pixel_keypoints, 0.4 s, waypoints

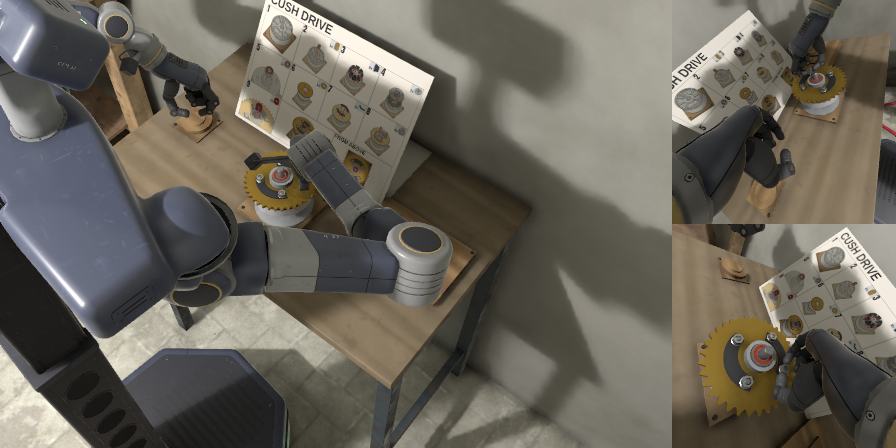R -66 -95 1422, 0 55 84, -11 -83 54, 7, tips 18 31 106, 18 62 108, 6 43 68, -10 40 59, -22 40 54. L -287 -217 1442, 3 75 66, -99 9 -6, 7, tips 17 -32 106, 18 -63 107, 7 -43 74, -10 -40 66, -22 -39 59. Base. Camera 1226, 0 -56 -83

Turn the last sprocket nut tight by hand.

R471373499474442497473422499t499500500i500500500m500501505r500500503l501499505 Lt500500500i500500500m500500499r500500499l500500500 B500500500
